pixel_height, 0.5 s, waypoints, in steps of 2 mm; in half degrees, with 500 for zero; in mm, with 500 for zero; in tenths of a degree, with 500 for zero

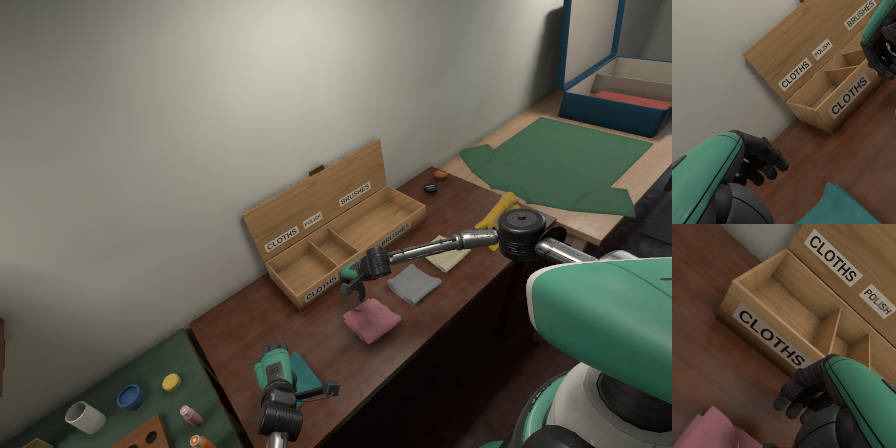R -68 825 633, 1 100 -2, -66 3 75, 31, tips 15 24 125, 21 70 126, 4 70 126, -13 70 122, -28 72 109. L -233 764 385, -11 93 35, 31 37 -88, 69, tips 15 -5 124, 21 -89 126, 4 -89 126, -13 -90 122, -27 -92 108. Base. Camera 1692, -10 65 75, 99 15 0

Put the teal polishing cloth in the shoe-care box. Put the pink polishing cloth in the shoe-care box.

R358292445520494518516t500493500i500507500m500507500r500507500l500507500 L287368464500500500501t500500500i500500500m500500500r500500500l500500500 B500500500
